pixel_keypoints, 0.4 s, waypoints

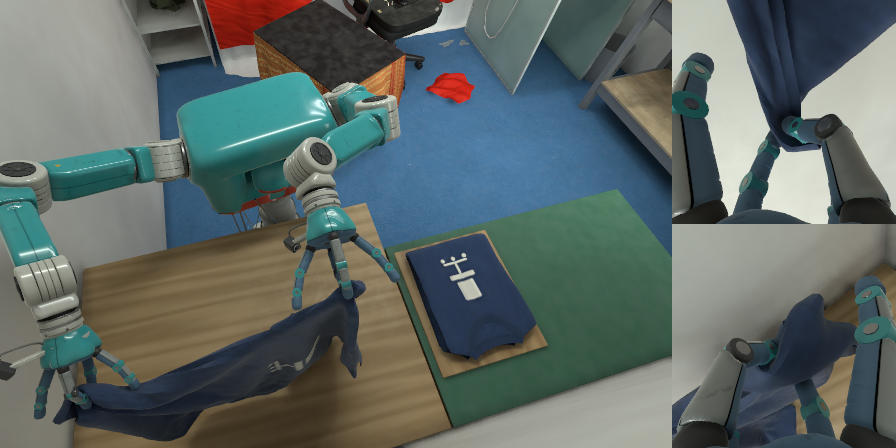R -421 297 644, 22 96 16, -18 -12 98, 2, tips 0 -9 123, 77 0 122, 0 7 125, -75 0 122. L 16 98 566, 28 92 -28, -5 30 95, 0, tips 0 7 121, 76 0 121, 0 -5 125, -76 0 122. Base. Camera 1132, 0 -50 -86

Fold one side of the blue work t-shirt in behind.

R231669508251769512254760504t500530475i499500500m500457450r500500500 L485492496506604492507601492t500472476i500500500m500542450r500500500 B500500500
